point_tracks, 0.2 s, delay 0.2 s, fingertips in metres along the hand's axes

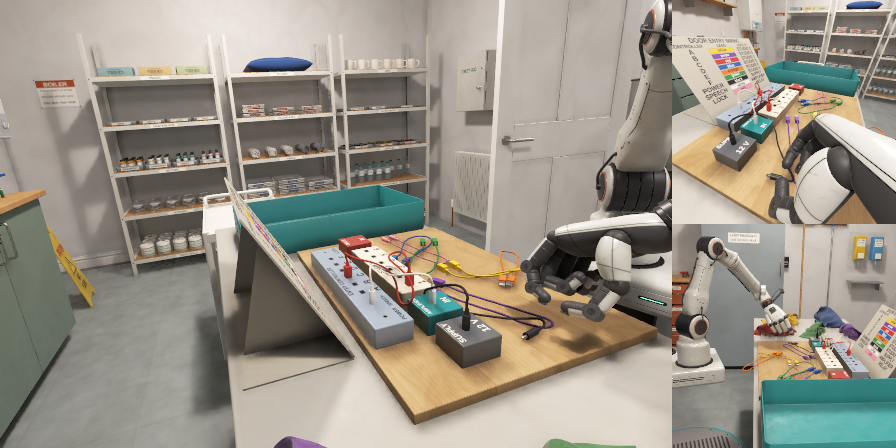R 342 136 573, -43 90 6, -44 -26 86, 6, tips 24 46 154, 25 85 156, 9 62 105, -14 57 94, -30 56 85. Base. Camera 388, -6 -96 -29
0: (587.2, 241.0, 0.565)
1: (559.7, 313.3, 0.561)
2: (543.9, 305.5, 0.584)
3 thumb: (0.024, 0.046, 0.154)
4 index: (0.025, 0.085, 0.156)
5 middle: (0.009, 0.062, 0.105)
6 ring: (-0.014, 0.057, 0.094)
7 little: (-0.030, 0.056, 0.085)
base: (0.000, 0.000, 0.000)

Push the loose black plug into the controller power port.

0: (585.7, 252.0, 0.568)
1: (557.8, 323.9, 0.566)
2: (542.6, 315.8, 0.588)
3 thumb: (0.024, 0.047, 0.155)
4 index: (0.025, 0.086, 0.156)
6 ring: (-0.014, 0.057, 0.093)
7 little: (-0.030, 0.055, 0.085)
